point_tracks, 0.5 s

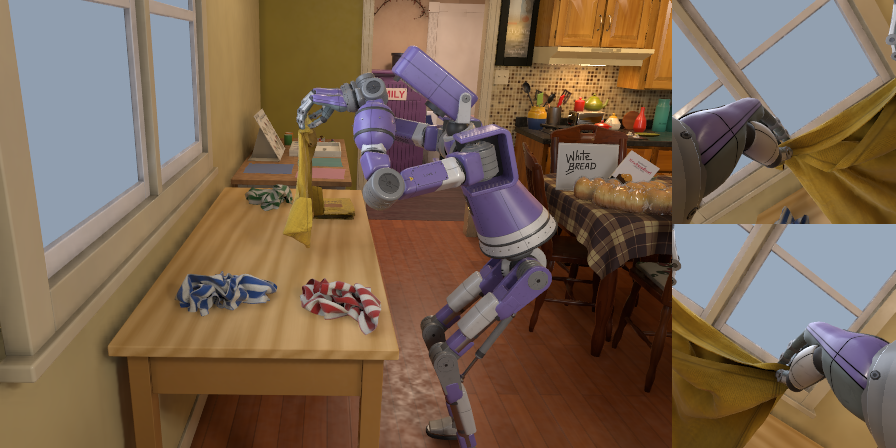R -91 -355 1841, -59 79 19, -80 -54 -26, 0, tips 17 44 122, 22 58 125, 4 56 124, -13 53 121. L -88 -286 1624, -59 76 27, 80 58 13, 1, tips 16 -42 123, 22 -58 126, 4 -57 125, -12 -52 122. Base. Camera 1450, 2 -95 -30
0: (328.7, 85.7, 1.819)
1: (309.9, 117.6, 1.844)
2: (305.0, 114.1, 1.839)
3: (0.017, 0.044, 0.122)
4: (0.022, 0.058, 0.125)
5: (0.004, 0.056, 0.124)
6: (-0.013, 0.053, 0.121)
10: (329.3, 91.4, 1.591)
11: (307.9, 127.3, 1.625)
12: (302.2, 123.0, 1.622)
13: (0.016, -0.042, 0.123)
14: (0.022, -0.058, 0.126)
15: (0.004, -0.057, 0.125)
16: (-0.012, -0.052, 0.122)
base: (0.000, 0.000, 0.000)

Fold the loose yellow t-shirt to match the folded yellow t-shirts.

0: (328.7, 85.7, 1.819)
1: (309.9, 117.7, 1.844)
2: (305.0, 114.1, 1.839)
3: (0.017, 0.053, 0.118)
4: (0.020, 0.050, 0.122)
5: (0.004, 0.054, 0.123)
10: (329.3, 91.5, 1.591)
11: (307.8, 127.3, 1.625)
12: (302.2, 123.2, 1.622)
13: (0.017, -0.055, 0.118)
14: (0.021, -0.046, 0.122)
15: (0.004, -0.053, 0.123)
16: (-0.012, -0.051, 0.122)
